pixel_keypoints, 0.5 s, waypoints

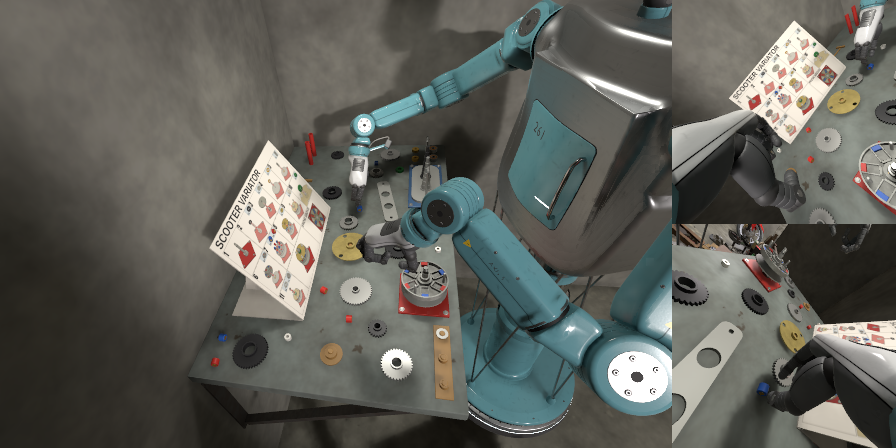R 72 -79 1100, -1 71 70, -19 69 -70, 12, tips 15 28 124, 15 66 125, 6 44 74. L 101 81 675, 12 72 69, 90 21 -38, 26, tips 16 -18 107, 16 -75 107, 6 -44 74. Base. Camera 757, -12 -72 -69

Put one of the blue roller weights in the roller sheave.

R526419505524459508522471502t500500500i499500500m500500500 L549494500t500501500i500500500m500500500 B500500500
